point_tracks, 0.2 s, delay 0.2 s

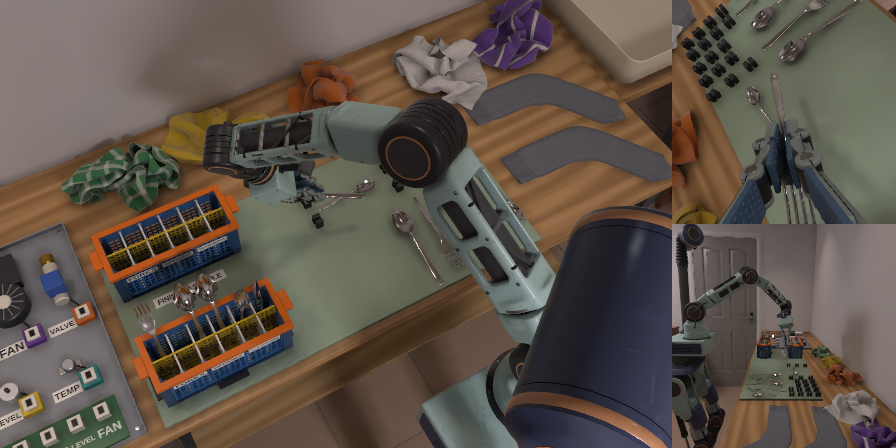R -40 -60 1346, 47 20 86, 15 94 -30, 6. Base. Camera 2134, 2 -51 -86
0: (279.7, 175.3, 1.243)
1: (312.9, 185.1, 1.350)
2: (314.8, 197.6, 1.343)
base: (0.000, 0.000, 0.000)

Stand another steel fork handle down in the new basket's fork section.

0: (261.9, 204.5, 1.142)
1: (287.7, 219.8, 1.255)
2: (285.4, 230.6, 1.250)
